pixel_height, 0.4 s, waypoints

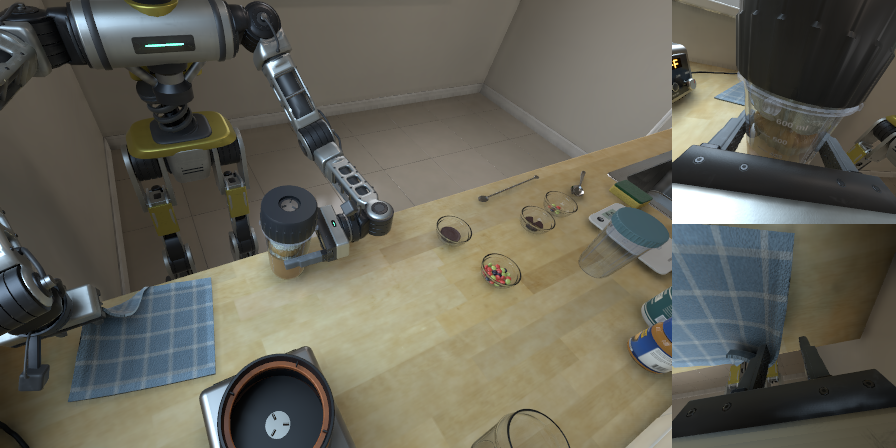R -364 584 260, -17 94 30, -88 -1 -48, 42. L -38 549 433, -93 14 -34, -34 0 94, 86. Camera 633, 9 74 67, 99 -12 0

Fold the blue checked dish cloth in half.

R084316080492500495500 L284244085500500500491
